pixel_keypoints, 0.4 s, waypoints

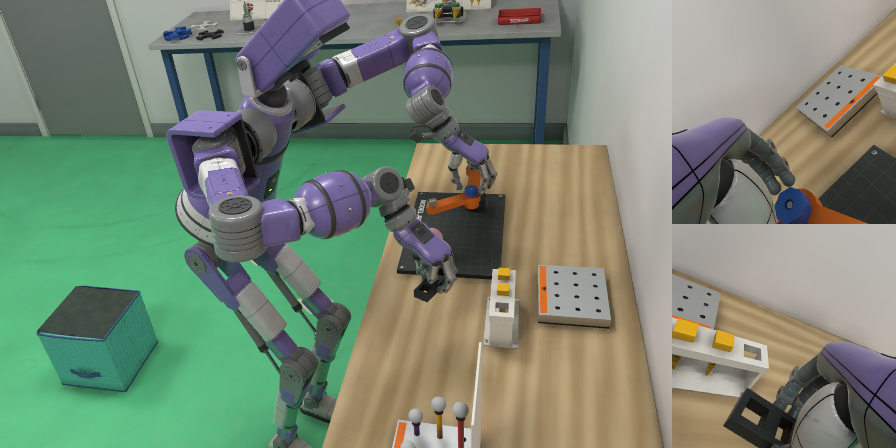R 196 114 1294, 12 83 55, 74 29 -60, 26, tips 15 25 124, 24 67 125, 6 67 125, -10 43 56. L 318 -89 1528, 14 81 57, -90 -14 41, 39, tips 15 -20 124, 24 -74 125, 7 -74 125, -10 -40 66. Base. Camera 970, -12 -83 -55

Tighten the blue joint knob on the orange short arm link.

R594510500590579496603587503t502526492i498487496m499488496r500499500 L632376499620450486644436513t500501500i500499500m500500500r500500499 B500500500
